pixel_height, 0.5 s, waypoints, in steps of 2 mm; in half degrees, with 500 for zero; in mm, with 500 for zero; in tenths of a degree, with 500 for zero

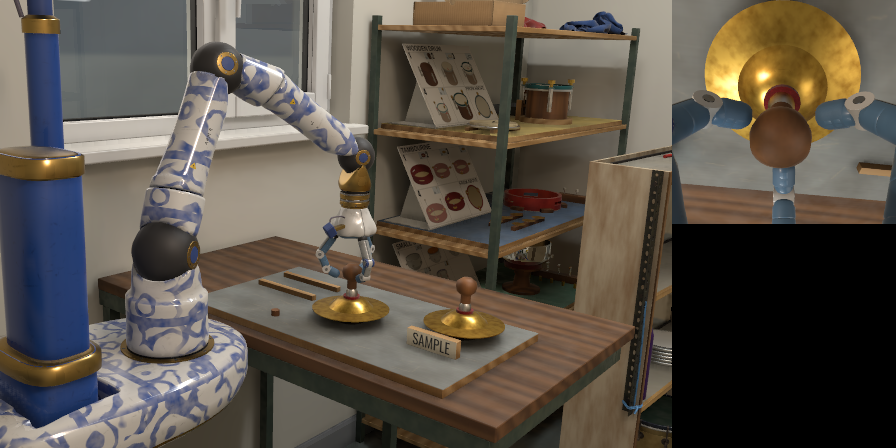R 47 464 1502, 0 100 -1, -46 1 89, 50, tips 0 -33 134, 28 16 134, -28 16 134. Base. Camera 1433, 1 23 97, 100 -3 0

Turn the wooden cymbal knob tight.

R350276485500404501489t500500500i493496499m507496499
